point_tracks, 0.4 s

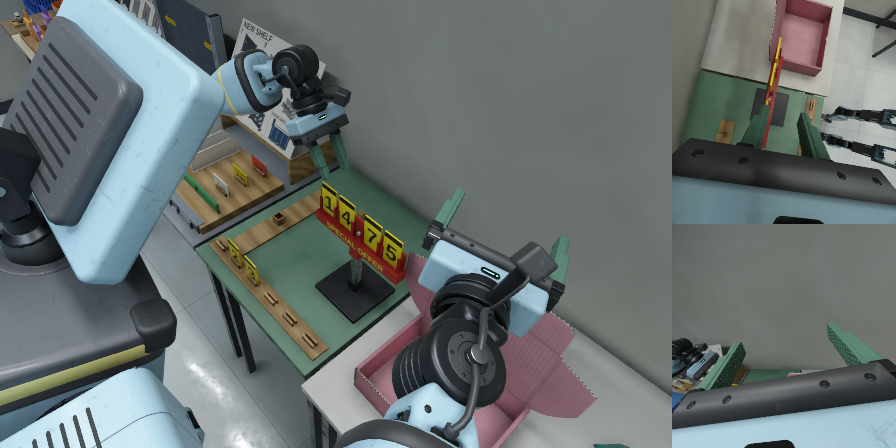R 191 0 503, 48 -58 65, 86 45 -24, 110. L -3 -111 906, 35 87 35, -75 48 -45, 38. Base. Camera 974, 1 -69 -73
0: (475.4, 296.8, 0.424)
1: (451.8, 197.6, 0.518)
2: (562.4, 249.8, 0.487)
10: (312.1, 110.7, 0.864)
11: (322.7, 174.0, 0.892)
12: (344.5, 161.8, 0.919)
base: (0.000, 0.000, 0.000)

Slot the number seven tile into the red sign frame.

done
